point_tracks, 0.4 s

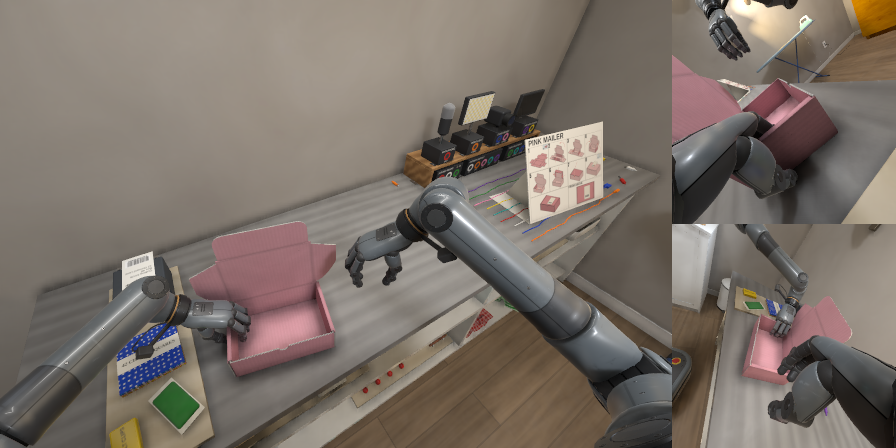R 77 115 596, 0 77 64, -100 -5 6, 39, tips 16 19 124, 26 75 125, 6 75 125, -15 75 121. L -250 274 690, 19 71 67, -95 30 -5, 23, tips 17 -29 123, 26 -69 125, 6 -68 124, -14 -67 121. Base. Camera 1475, 0 -76 -65
0: (377.4, 235.2, 0.520)
1: (386.1, 278.7, 0.594)
2: (357.7, 277.0, 0.597)
3: (0.016, 0.019, 0.124)
4: (0.026, 0.075, 0.125)
5: (0.006, 0.075, 0.125)
6: (-0.015, 0.075, 0.121)
10: (207.7, 310.8, 0.609)
11: (223.3, 338.7, 0.689)
12: (240.7, 333.1, 0.691)
13: (0.017, -0.029, 0.123)
14: (0.026, -0.069, 0.125)
15: (0.006, -0.068, 0.124)
16: (-0.014, -0.067, 0.121)
base: (0.000, 0.000, 0.000)

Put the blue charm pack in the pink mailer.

0: (377.4, 235.2, 0.520)
1: (386.2, 278.7, 0.594)
2: (357.7, 277.0, 0.598)
5: (0.006, 0.074, 0.125)
6: (-0.015, 0.074, 0.121)
10: (207.7, 310.9, 0.609)
11: (210.2, 343.0, 0.687)
12: (253.5, 328.9, 0.692)
13: (0.018, 0.014, 0.120)
14: (0.029, -0.096, 0.124)
15: (0.006, -0.097, 0.124)
16: (-0.017, -0.096, 0.121)
